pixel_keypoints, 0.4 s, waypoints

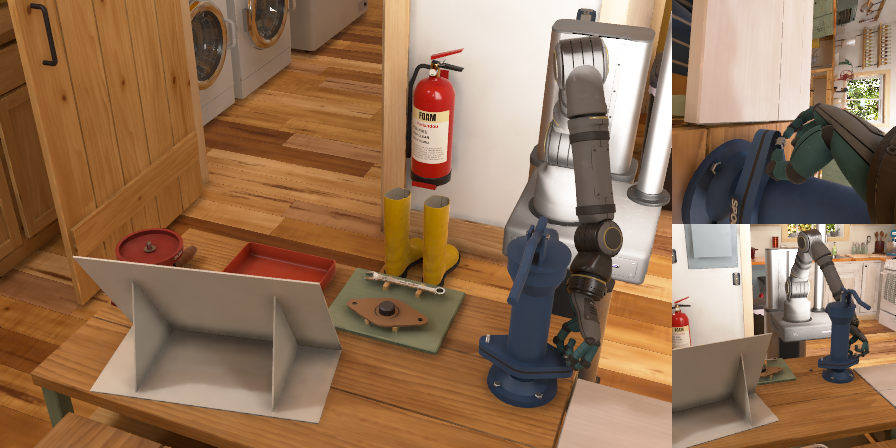R 385 232 1421, -52 77 37, 20 53 -82, 11, tips 15 23 90, 15 56 91, 6 37 62. Base. Camera 1035, -2 -85 -53

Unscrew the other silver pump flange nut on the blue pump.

R758635476728693501720703508t499500500i499500499m500500499 B500500499
